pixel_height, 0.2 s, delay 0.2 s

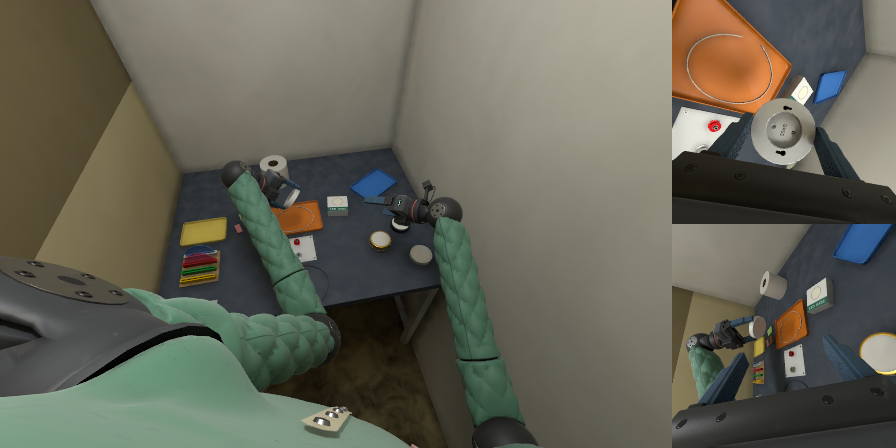R 127 651 612, -72 44 54, 63 75 23, 96. L -163 712 713, 60 73 32, 61 -68 42, 77. Camera 869, 0 77 64, 100 0 0

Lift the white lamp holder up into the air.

R367209215527487514500 L317200189478514462486
